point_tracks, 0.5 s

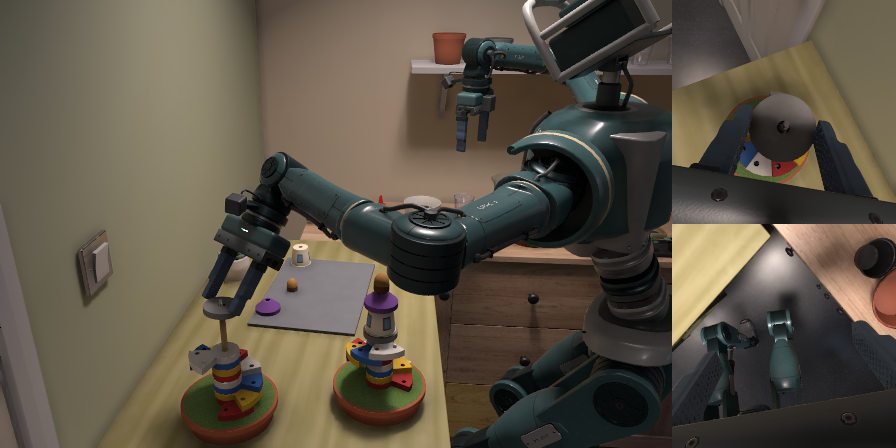R 330 -201 1409, 1 93 38, 59 -31 74, 110. L -169 113 873, -43 89 -11, -74 -28 62, 53. Base. Camera 649, -1 -93 -38
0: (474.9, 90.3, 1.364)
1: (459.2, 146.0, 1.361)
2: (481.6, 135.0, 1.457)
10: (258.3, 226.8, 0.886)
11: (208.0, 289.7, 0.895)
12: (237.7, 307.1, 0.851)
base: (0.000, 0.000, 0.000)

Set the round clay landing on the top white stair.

0: (475.2, 90.5, 1.364)
1: (459.5, 146.1, 1.361)
2: (481.8, 135.2, 1.458)
10: (255.8, 222.9, 0.881)
11: (210.4, 288.8, 0.891)
12: (236.0, 303.1, 0.852)
